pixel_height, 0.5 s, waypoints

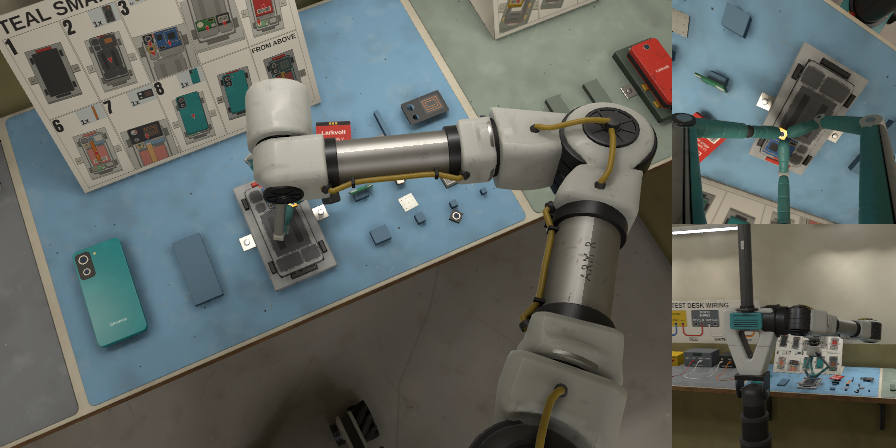R -79 979 398, -2 100 1, -93 -2 -36, 10, tips 0 -12 166, 10 6 167, -10 5 167. Base. Camera 993, -1 93 36, 100 1 0

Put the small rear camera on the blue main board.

R260210003501495501490t500501500i497499498m503499499 B500500500
